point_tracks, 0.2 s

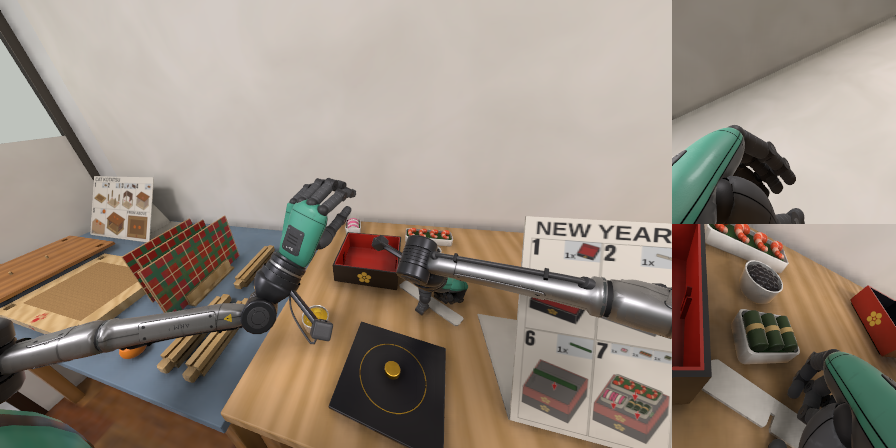R 225 185 522, 9 87 49, 80 -36 48, 26, tips 16 19 106, 16 75 108, 6 43 74, -10 40 66, -21 39 60. L 18 -38 397, 61 -48 63, -3 78 62, 22, tips 15 -28 124, 21 -65 126, 4 -65 125, -12 -66 122, -28 -68 109. Base. Head 23 19. Camera 436, -8 -87 -49
0: (438.4, 261.9, 0.463)
1: (425.6, 307.5, 0.511)
2: (437.2, 297.2, 0.533)
3: (0.016, 0.019, 0.106)
4: (0.016, 0.075, 0.108)
5: (0.006, 0.043, 0.074)
6: (-0.010, 0.040, 0.066)
7: (-0.021, 0.039, 0.060)
10: (296.8, 236.8, 0.321)
11: (344.6, 211.5, 0.410)
12: (346.1, 191.4, 0.384)
13: (0.015, -0.028, 0.124)
14: (0.021, -0.065, 0.126)
15: (0.004, -0.065, 0.125)
16: (-0.012, -0.066, 0.122)
17: (-0.028, -0.068, 0.109)
base: (0.000, 0.000, 0.000)
head: (0.402, 0.325)

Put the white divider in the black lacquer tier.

0: (438.0, 263.1, 0.465)
1: (425.3, 308.4, 0.513)
2: (436.9, 298.1, 0.535)
3: (0.016, 0.018, 0.107)
6: (-0.010, 0.040, 0.065)
13: (0.015, -0.027, 0.124)
14: (0.021, -0.066, 0.126)
15: (0.004, -0.066, 0.125)
